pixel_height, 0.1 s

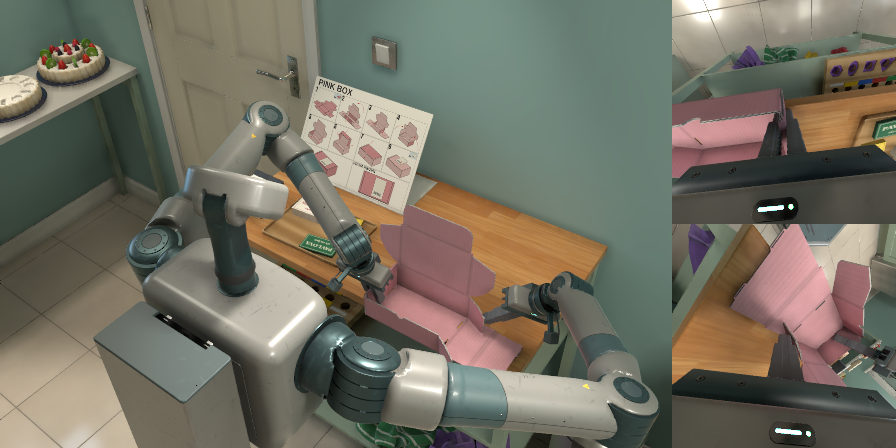R 299 1255 1127, -51 75 43, -84 -54 -6, 0. L 38 1274 1228, 21 94 27, -79 0 61, 8. Base. Camera 1301, -3 64 77, 100 5 0

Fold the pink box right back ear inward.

R481320047490521509500 L376296026499499500496 B500500500
